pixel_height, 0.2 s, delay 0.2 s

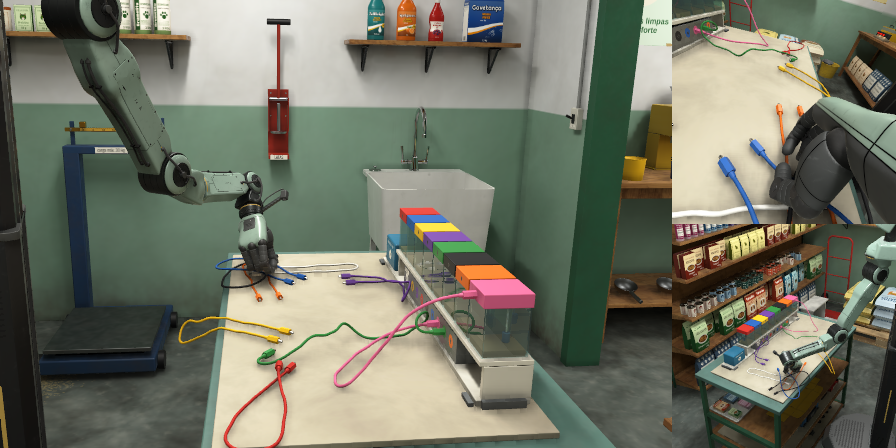R -158 558 1701, 37 93 -5, -14 0 -99, 4, tips 22 39 129, 24 73 131, 8 52 90, -14 49 80. Base. Camera 595, 0 24 97, 100 -2 0

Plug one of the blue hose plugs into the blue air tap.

R282282011500499500501t500500500i500500500m500500500r500500501 B500500500
